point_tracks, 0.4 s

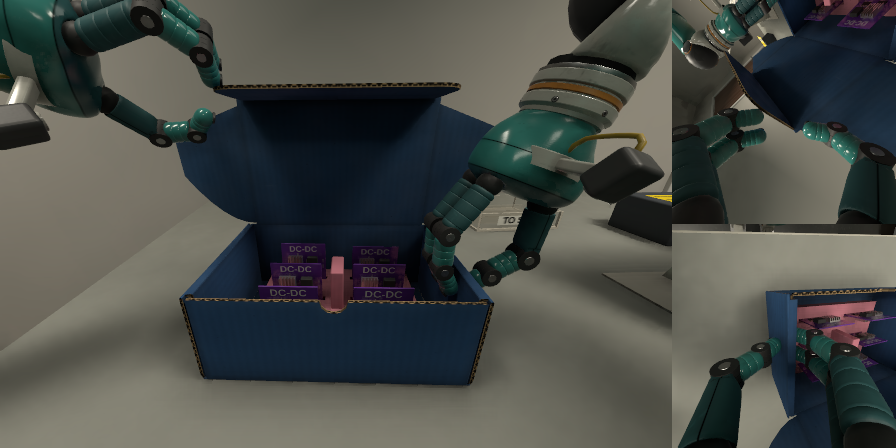R 119 50 249, -33 88 35, -94 -31 -13, 7, tips 0 -11 146, 12 14 147, -12 13 147. L -110 -118 244, 86 1 51, -46 44 77, 37, tips 0 28 129, 12 -28 131, -12 -25 131. Base. Head 0 22. Camera 1069, 0 -93 -37
0: (535.2, 154.1, 0.207)
1: (472.1, 279.6, 0.251)
2: (447.0, 271.6, 0.247)
3: (0.000, -0.011, 0.146)
4: (0.012, 0.014, 0.147)
5: (-0.012, 0.013, 0.147)
10: (31.5, 52.7, 0.183)
11: (214.4, 119.4, 0.266)
12: (221.2, 69.5, 0.222)
13: (0.000, 0.028, 0.129)
14: (0.012, -0.028, 0.131)
15: (-0.012, -0.025, 0.131)
base: (0.000, 0.000, 0.000)
head: (0.000, 0.383)

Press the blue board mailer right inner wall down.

0: (578.1, 93.2, 0.192)
1: (502.2, 237.5, 0.239)
2: (471.7, 227.5, 0.229)
3: (0.000, -0.018, 0.145)
4: (0.012, 0.019, 0.147)
5: (-0.012, 0.019, 0.147)
10: (13.9, 37.7, 0.199)
11: (191.0, 115.8, 0.273)
12: (191.2, 63.5, 0.227)
13: (0.000, 0.029, 0.129)
15: (-0.012, -0.027, 0.130)
